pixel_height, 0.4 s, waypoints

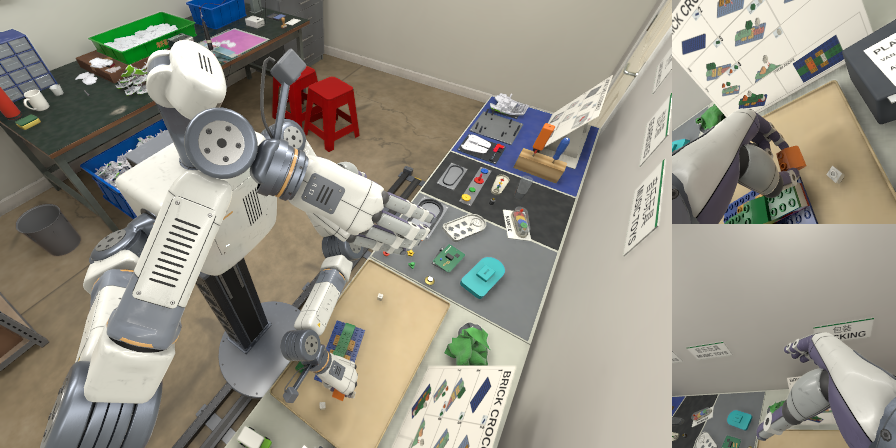R 72 328 320, 60 62 50, 66 -4 -75, 96, tips 15 -12 123, 21 106 124, 4 106 125, -13 107 122, -28 104 102. L 7 982 242, 0 100 0, -94 0 35, 15, tips 15 -25 124, 16 -66 125, 7 -44 68, -10 -40 60, -21 -39 54. Base. Camera 1052, 0 77 64, 100 0 0

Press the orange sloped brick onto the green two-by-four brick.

R389197724 L339382098501533500486t501482495i502517495m500500497r500499497l500500499 B500500500
